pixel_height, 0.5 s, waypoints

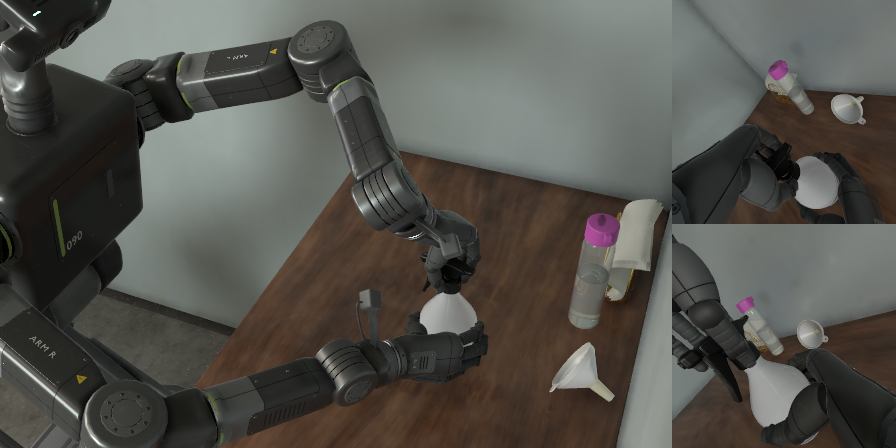R 134 924 879, 29 39 88, 95 0 -31, 79, tips 15 0 125, 21 94 126, 4 94 125, -12 92 122, -27 92 108. L 133 832 880, 0 100 0, -81 0 -58, 24, tips 16 -28 124, 22 -68 126, 3 -66 126, -12 -61 122, -28 -63 109. Camera 990, -3 63 77, 100 4 0

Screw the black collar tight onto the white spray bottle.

R446323066500500500485t500532498i500483501m501490500r501496500l500501500 L449278158500616501485t503462483i498525491m501512495r500499500l500500500
